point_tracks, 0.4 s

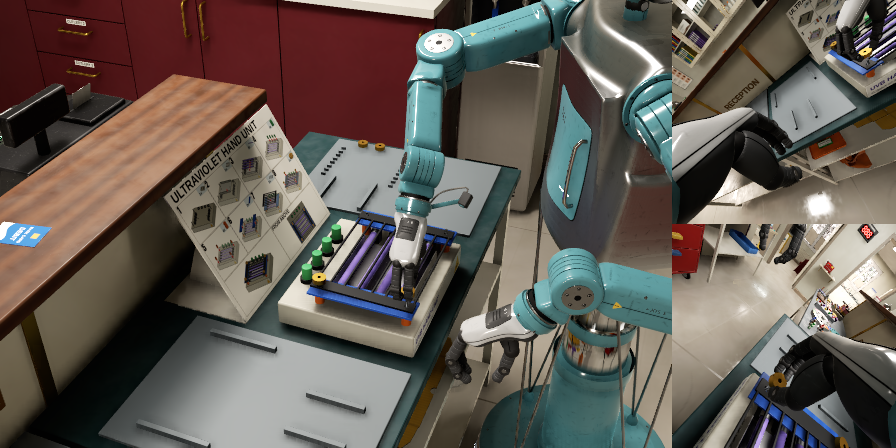R 131 117 1484, 2 83 56, -39 52 -76, 18, tips 15 31 124, 24 65 125, 6 64 125. L 217 221 1215, 2 83 56, 99 7 -13, 29, tips 15 -25 124, 23 -69 125, 7 -69 125. Base. Camera 1070, -2 -83 -56
0: (408.8, 233.2, 1.417)
1: (410.4, 281.6, 1.498)
2: (403.5, 293.9, 1.469)
3: (0.015, 0.031, 0.124)
4: (0.024, 0.065, 0.125)
5: (0.006, 0.064, 0.125)
10: (488.5, 309.8, 1.148)
11: (498.1, 373.6, 1.211)
12: (464.5, 370.4, 1.218)
13: (0.015, -0.025, 0.124)
14: (0.023, -0.069, 0.125)
15: (0.007, -0.069, 0.125)
base: (0.000, 0.000, 0.000)

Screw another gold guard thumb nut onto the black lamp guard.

0: (409.1, 237.9, 1.424)
1: (409.1, 287.8, 1.501)
2: (404.9, 295.5, 1.483)
3: (0.016, 0.043, 0.120)
4: (0.023, 0.058, 0.123)
5: (0.006, 0.057, 0.123)
10: (488.6, 309.8, 1.147)
11: (498.2, 373.6, 1.211)
12: (464.5, 370.4, 1.218)
13: (0.016, -0.025, 0.124)
